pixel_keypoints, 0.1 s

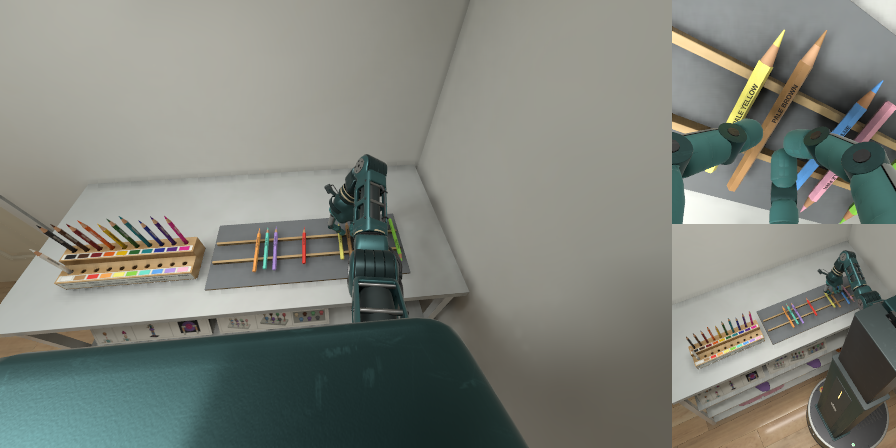R 46 20 805, 14 60 79, 99 -15 -6, 12, tips 0 -26 152, 8 4 152, -8 4 153. Base. Head 85 52. Camera 717, 0 -62 -79

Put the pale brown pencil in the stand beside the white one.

R508471504510509502517508503t500500500i500500500m500500501 E500500
